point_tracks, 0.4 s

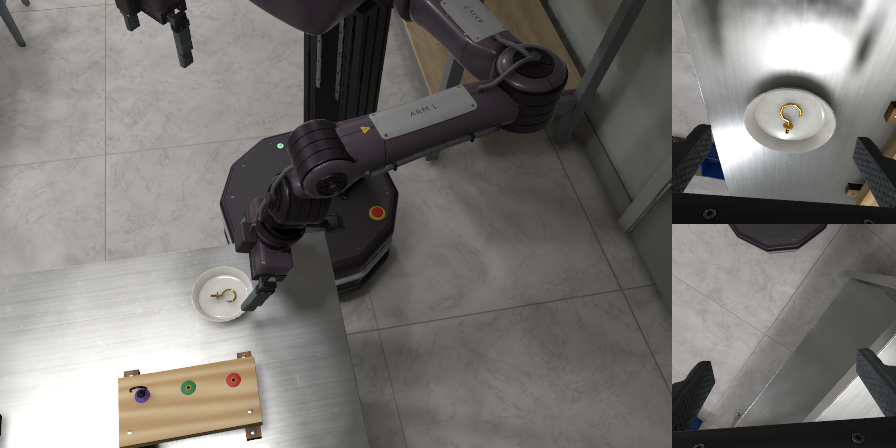R -274 -285 969, -5 53 85, 77 56 -30, 110. L -139 69 969, -44 49 75, 16 86 -48, 110. Camera 946, 5 -53 -85
0: (140.8, -28.9, 0.867)
1: (129.1, 19.3, 0.989)
2: (187.0, 58.7, 0.949)
10: (273.5, 230.2, 0.879)
11: (249.0, 307.1, 0.938)
12: (241.5, 231.3, 1.000)

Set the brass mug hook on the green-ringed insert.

0: (140.9, -29.3, 0.867)
1: (129.2, 19.1, 0.989)
2: (187.1, 58.4, 0.949)
10: (268.3, 232.4, 0.875)
11: (244.0, 311.0, 0.931)
12: (240.0, 236.0, 0.998)
